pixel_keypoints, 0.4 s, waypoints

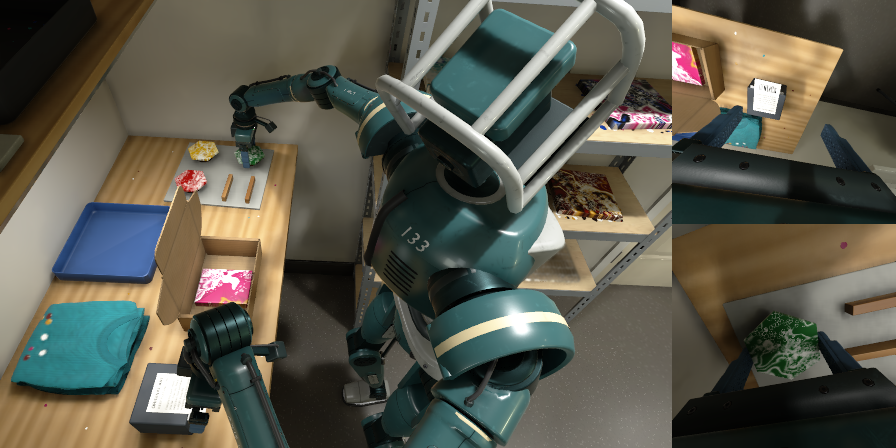R -282 -226 1365, -7 64 77, -6 76 -64, 86. L -205 257 665, -31 60 74, -3 77 -64, 110. Base. Camera 961, 5 -63 -77

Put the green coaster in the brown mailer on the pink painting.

R406332448413365451407395453 L378699500 B500500500
